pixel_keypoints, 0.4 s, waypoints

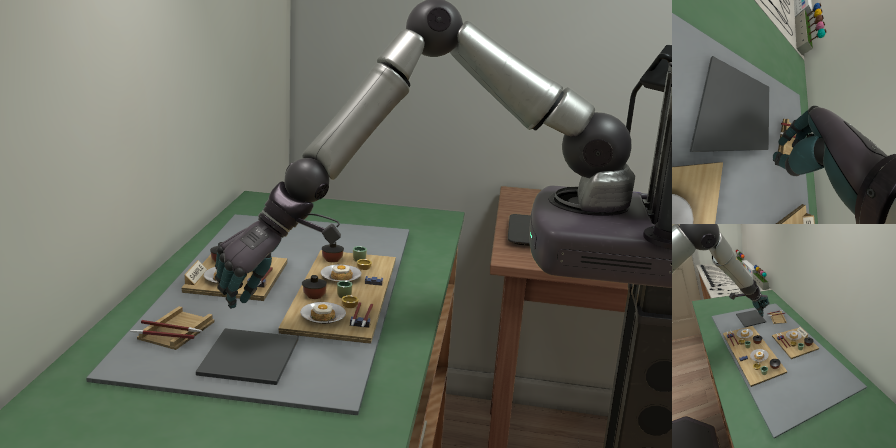R -168 129 1424, -27 81 52, -65 24 -72, 4, tips 15 33 125, 16 61 126, 6 43 75, -9 40 66, -21 39 59. Base. Camera 689, 3 -94 -34

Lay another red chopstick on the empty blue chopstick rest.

R361542485340624476336631476t500501500i500501500m500500500l500500499 B500500500
